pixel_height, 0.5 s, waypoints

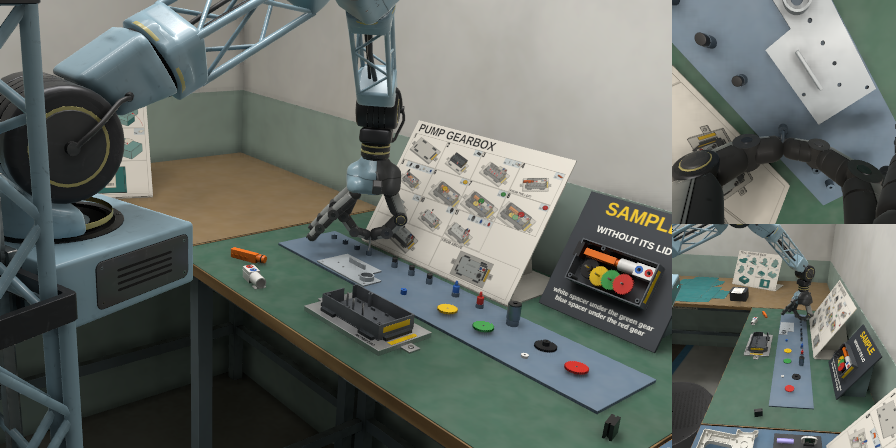R 101 534 1513, 0 100 0, -100 0 3, 0, tips 0 -12 157, 30 121 161, 0 8 160, -30 120 161. Camera 579, 2 32 95, 100 -5 0

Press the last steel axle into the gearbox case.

R370231080500499500500t500506497i500493506m500491495r500490507
